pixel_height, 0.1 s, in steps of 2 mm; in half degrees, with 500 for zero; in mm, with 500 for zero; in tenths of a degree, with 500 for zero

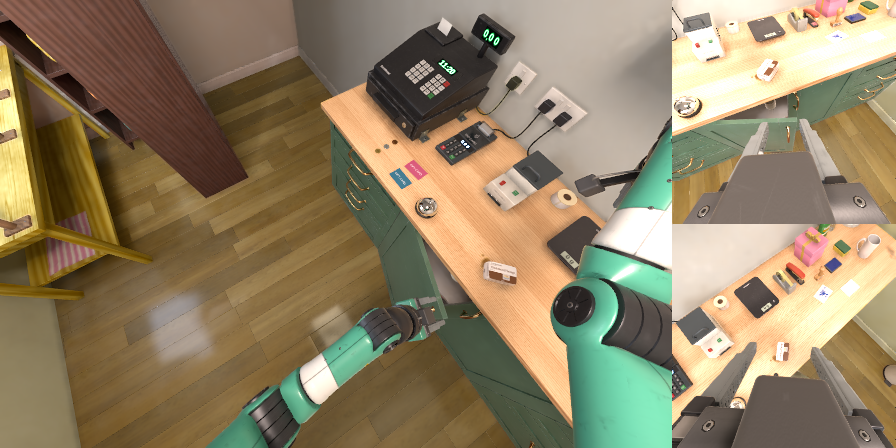R 531 410 159, 50 86 -13, -25 0 -97, 80. L 251 645 14, 71 69 15, 22 -2 -97, 45. Base. Camera 1747, 0 93 36, 100 0 0

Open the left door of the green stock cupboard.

R610228655500500500500 L431310537 B500500500
